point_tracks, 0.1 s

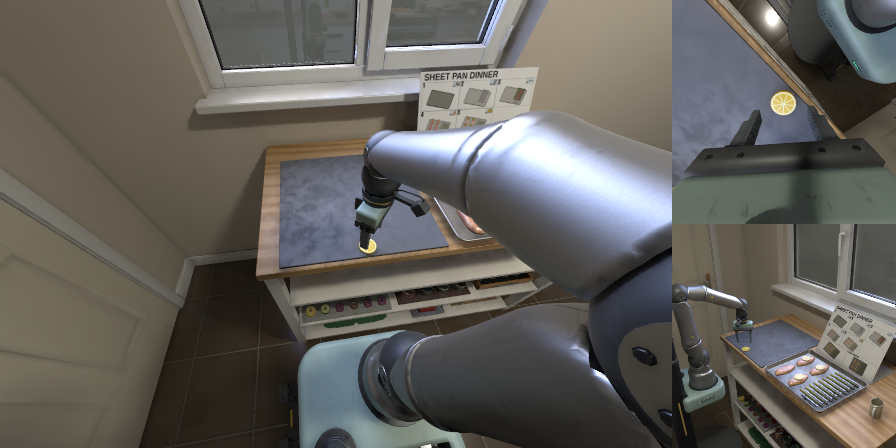R 87 23 555, 1 64 77, -52 66 -54, 66. Base. Head -8 51. Camera 518, 0 -63 -77
0: (376.8, 197.3, 0.463)
1: (377.3, 221.0, 0.579)
2: (362.2, 244.8, 0.532)
base: (0.000, 0.000, 0.000)
head: (-0.147, 0.885)

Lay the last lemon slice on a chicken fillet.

0: (376.3, 198.9, 0.468)
1: (376.8, 222.1, 0.584)
2: (361.8, 245.8, 0.537)
head: (-0.146, 0.885)
